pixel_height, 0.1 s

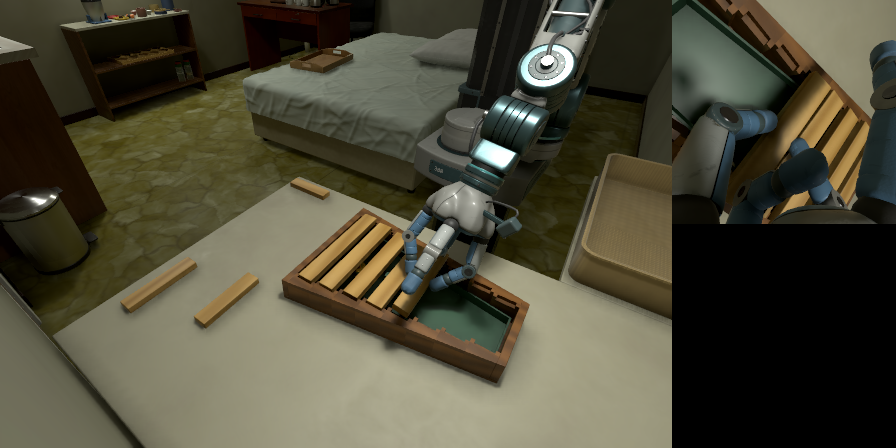R 144 435 408, -43 84 -33, -79 -18 59, 23, tips 0 -22 159, 107 0 151, 0 20 159, 23 0 98. Base. Camera 507, -1 63 78, 100 1 0

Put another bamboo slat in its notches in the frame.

R424274068500500500485t500507497i499500500m500489495r500500500 B500500500
